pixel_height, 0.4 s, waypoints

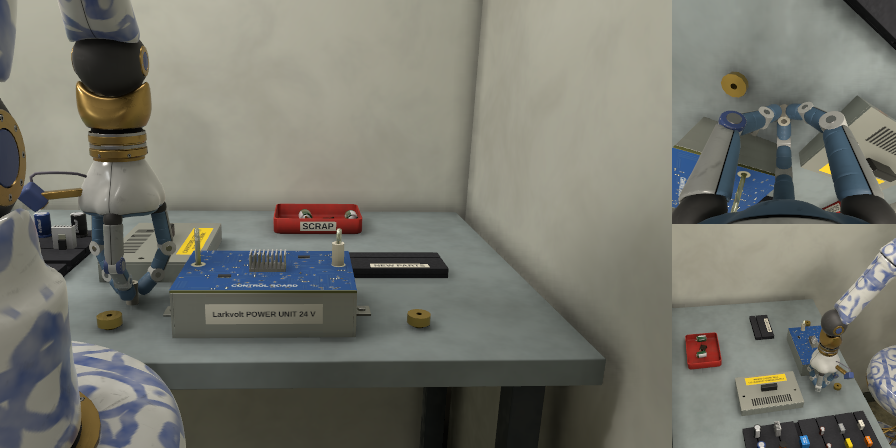R -235 250 630, 0 100 1, -4 -1 100, 8, tips 0 -12 146, 10 5 146, -12 7 146. Base. Camera 274, 0 26 96, 100 -2 0

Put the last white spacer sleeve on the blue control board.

R129281028500500500492t500507496i490495495m511494494 B500500500
